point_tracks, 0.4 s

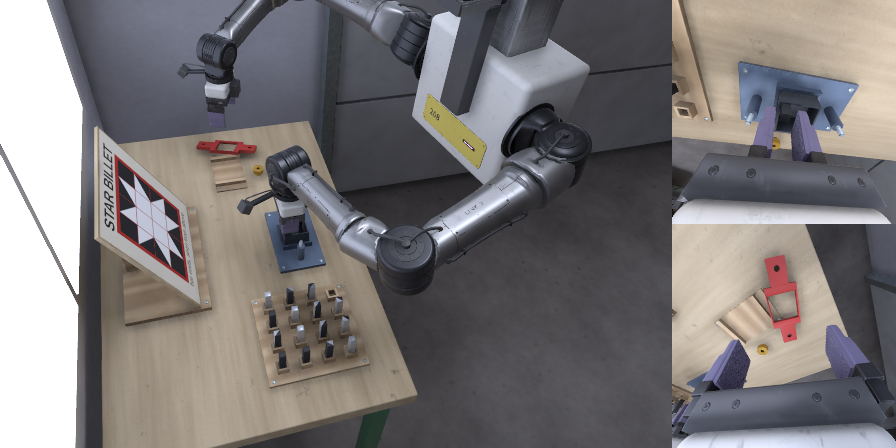R -297 -298 1439, -7 66 75, 11 -74 67, 94. L -109 -3 1257, -7 66 75, -28 -73 62, 23. Camera 1034, 7 -66 -75
0: (217.9, 70.0, 1.350)
1: (216.6, 123.0, 1.401)
2: (227.2, 97.0, 1.477)
10: (287.6, 184.4, 1.167)
11: (285.4, 214.8, 1.270)
12: (289.6, 228.6, 1.243)

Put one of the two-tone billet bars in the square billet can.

0: (217.8, 70.0, 1.350)
1: (216.4, 123.1, 1.401)
2: (227.1, 97.1, 1.477)
10: (299.9, 205.3, 1.107)
11: (296.6, 235.5, 1.210)
12: (301.3, 250.4, 1.183)
